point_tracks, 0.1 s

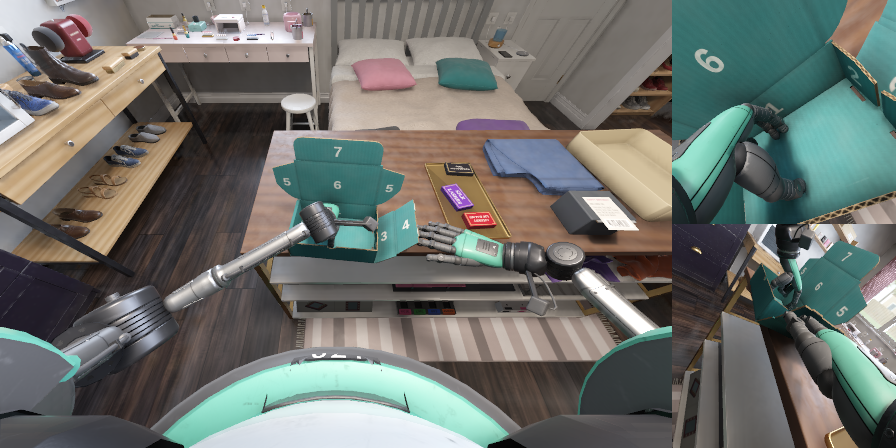R 265 97 570, -32 39 86, -82 -57 -5, 29, tips 55 104 74, 27 143 97, 4 152 103, -18 145 98, -40 123 85. L -13 25 642, 0 58 81, -4 81 -58, 65, tips 16 -8 124, 23 -89 125, 6 -87 125, -10 -40 65, -21 -39 59. Base. Head 0 52. Camera 1373, 0 -58 -81
0: (480.5, 247.1, 0.466)
1: (446.6, 266.4, 0.571)
2: (431.3, 255.7, 0.569)
3: (0.055, 0.104, 0.074)
4: (0.027, 0.143, 0.097)
5: (0.004, 0.152, 0.103)
6: (-0.018, 0.145, 0.098)
7: (-0.040, 0.123, 0.085)
10: (329.7, 204.8, 0.544)
11: (329.7, 244.9, 0.617)
12: (331.3, 219.9, 0.666)
13: (0.016, -0.008, 0.124)
14: (0.023, -0.089, 0.125)
15: (0.006, -0.087, 0.125)
16: (-0.010, -0.040, 0.065)
17: (-0.021, -0.039, 0.059)
base: (0.000, 0.000, 0.000)
head: (-0.001, 0.900)

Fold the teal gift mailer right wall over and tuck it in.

0: (475.6, 230.6, 0.469)
1: (443.5, 254.3, 0.572)
2: (427.2, 245.4, 0.568)
4: (0.027, 0.144, 0.095)
5: (0.004, 0.153, 0.102)
6: (-0.018, 0.145, 0.097)
7: (-0.040, 0.122, 0.085)
10: (329.0, 208.1, 0.551)
11: (328.8, 247.8, 0.623)
12: (330.5, 221.9, 0.674)
13: (0.015, -0.006, 0.125)
14: (0.024, -0.089, 0.125)
15: (0.006, -0.090, 0.126)
